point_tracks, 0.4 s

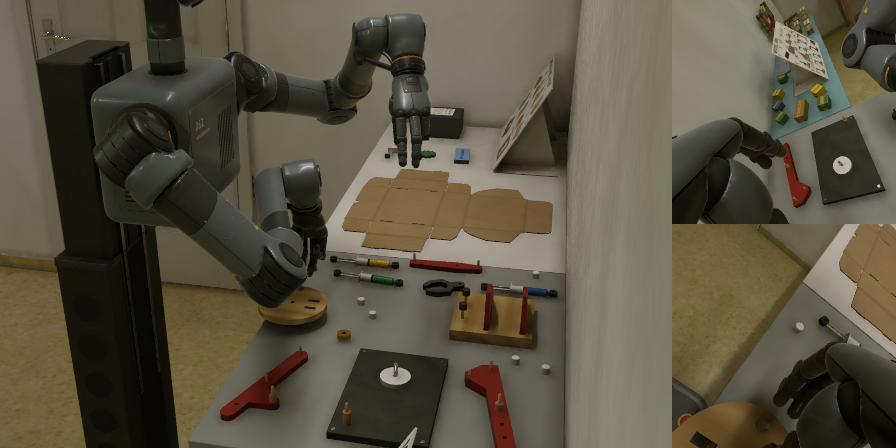R -72 97 1814, -9 99 6, 26 -4 96, 34, tips 17 21 124, 26 73 125, 6 72 125, -13 40 67. L 127 -141 1603, 2 91 41, -11 -40 91, 96, tips 17 13 122, 29 -106 123, 6 -107 125, -13 -40 67. Base. Camera 907, -1 -91 -41
0: (305.6, 212.4, 1.806)
1: (297.0, 269.9, 1.787)
2: (304.7, 267.6, 1.840)
3: (0.017, 0.021, 0.124)
4: (0.026, 0.073, 0.125)
5: (0.006, 0.072, 0.125)
6: (-0.013, 0.040, 0.067)
10: (404.0, 85.0, 1.554)
11: (397.5, 138.0, 1.656)
12: (408.5, 158.2, 1.550)
13: (0.017, 0.013, 0.122)
14: (0.029, -0.106, 0.123)
15: (0.006, -0.107, 0.125)
16: (-0.013, -0.040, 0.067)
base: (0.000, 0.000, 0.000)

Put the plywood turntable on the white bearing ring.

0: (303.6, 214.9, 1.815)
1: (295.8, 272.2, 1.796)
2: (302.9, 269.9, 1.848)
4: (0.026, 0.072, 0.124)
10: (404.0, 85.2, 1.553)
11: (397.6, 138.2, 1.654)
12: (408.6, 158.4, 1.549)
16: (-0.013, -0.040, 0.066)
